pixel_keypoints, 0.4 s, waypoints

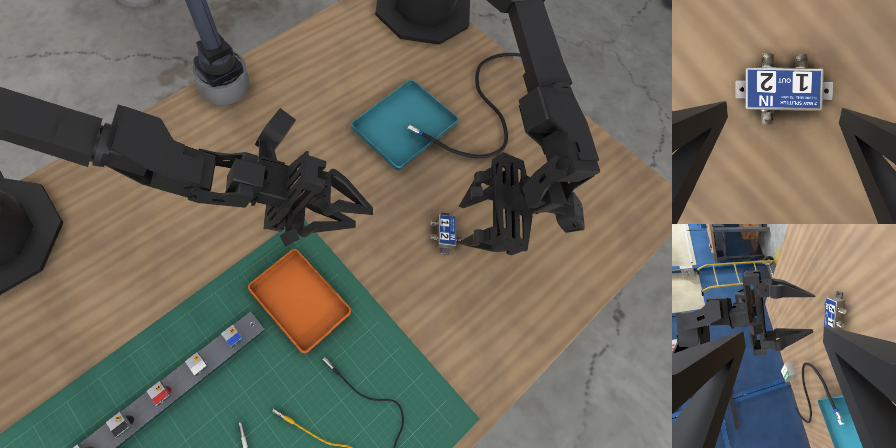R 26 -13 586, 90 21 38, -43 35 83, 46. L 213 -1 723, -39 34 85, 15 -89 42, 66. Camera 701, 5 -40 -91

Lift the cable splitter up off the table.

R435342658522334622511373617 L684454500
